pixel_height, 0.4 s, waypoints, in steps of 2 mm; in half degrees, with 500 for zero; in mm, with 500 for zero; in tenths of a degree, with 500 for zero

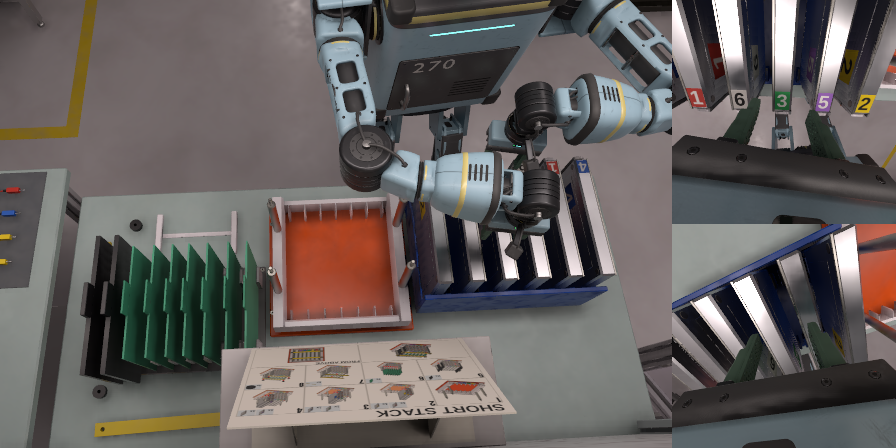R 357 1056 393, -2 100 1, -99 -2 11, 58. L 378 1055 569, 0 100 -1, -99 0 14, 58. Base. Camera 2119, 1 93 37, 100 -1 0

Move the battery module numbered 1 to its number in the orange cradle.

R500234532 L501160532 B528552553
